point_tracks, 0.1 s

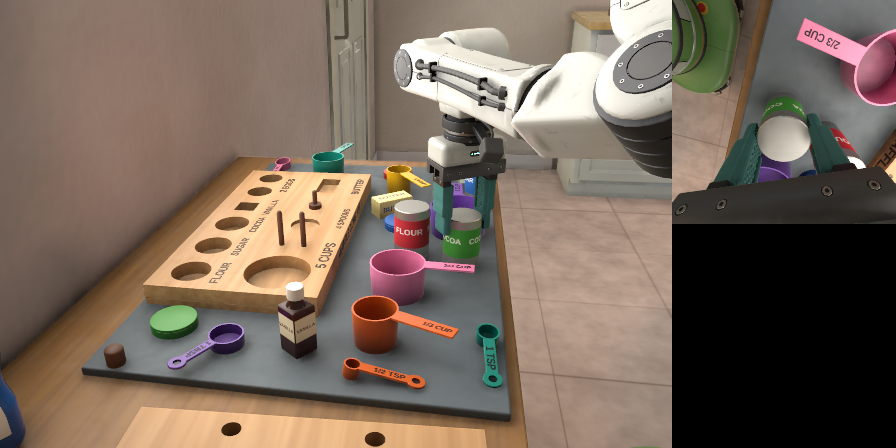R 180 -5 850, 3 91 42, -95 16 -27, 51. Base. Camera 436, -4 -91 -41
0: (466.4, 138.1, 0.800)
1: (483.7, 215.9, 0.859)
2: (439.0, 223.7, 0.840)
base: (0.000, 0.000, 0.000)

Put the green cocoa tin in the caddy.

0: (466.3, 133.5, 0.798)
1: (482.7, 212.0, 0.857)
2: (439.8, 219.4, 0.838)
